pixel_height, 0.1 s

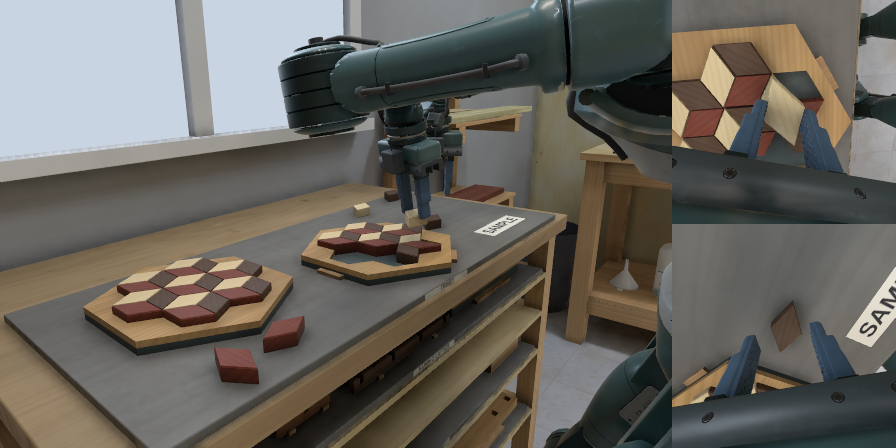R 198 225 1018, 1 100 1, 100 -1 -8, 51. L 133 216 830, 15 98 10, 52 1 -85, 35. Base. Camera 314, -1 28 96, 100 2 0

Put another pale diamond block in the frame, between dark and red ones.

R432193084499493500500 L397215093499512500465 B500500500
